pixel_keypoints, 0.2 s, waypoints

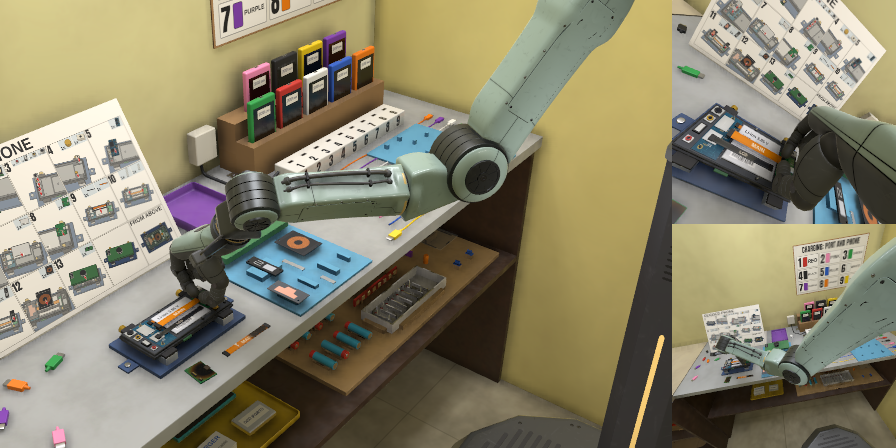R -223 123 1397, 0 84 54, -72 -37 58, 0, tips 22 42 129, 24 68 131, 8 53 76, -14 51 68. Camera 874, 1 -85 -52

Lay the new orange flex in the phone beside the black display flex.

R360521501369615501362607501t500501500i500500500m500500500r500501500
